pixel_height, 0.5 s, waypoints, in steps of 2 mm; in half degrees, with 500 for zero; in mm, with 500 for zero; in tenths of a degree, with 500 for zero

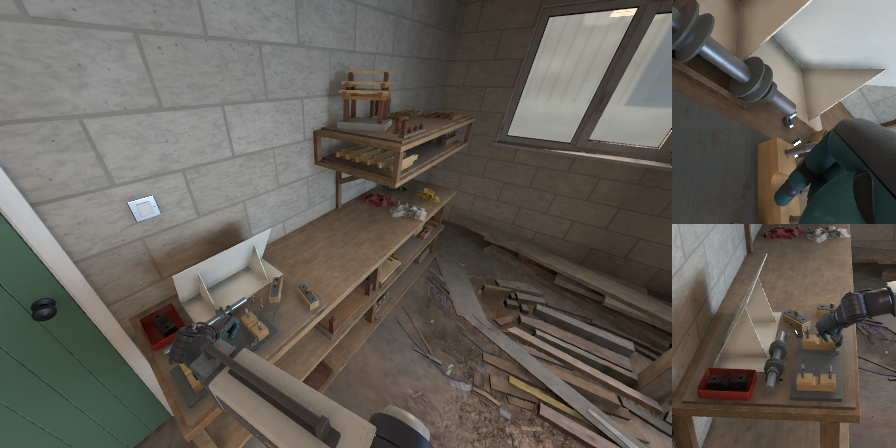R -352 773 492, 34 93 14, -24 -5 97, 14, tips 15 21 121, 16 65 122, 6 36 86, -8 31 77, -18 32 70. Base. Camera 1684, 0 53 85, 100 0 0

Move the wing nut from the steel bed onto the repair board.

R248337443499463488486t501513498i501494498m500500500r499500498l501500499 B500500500
